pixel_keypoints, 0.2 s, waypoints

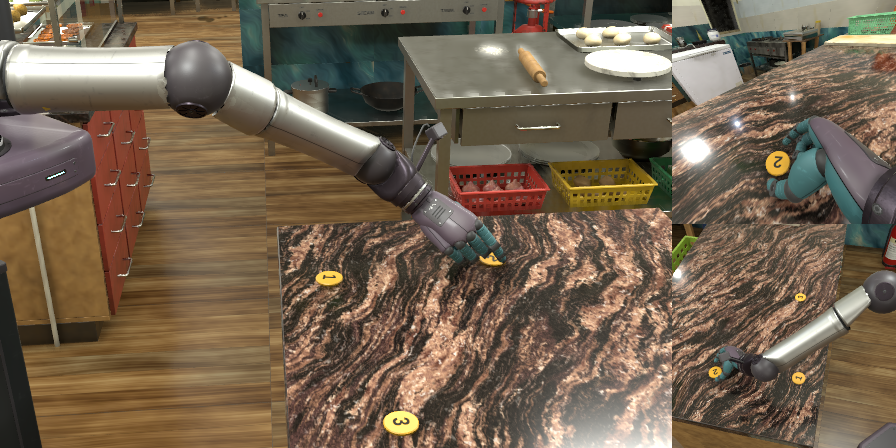R 247 39 1411, 60 52 60, 46 39 -80, 37, tips 15 11 124, 15 83 125, 6 43 74, -10 40 66, -21 39 60. Camera 688, -1 -90 -44

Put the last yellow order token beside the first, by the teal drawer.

R613481502639528503662551500t500500500i500500500m500500500r500500499l500500500
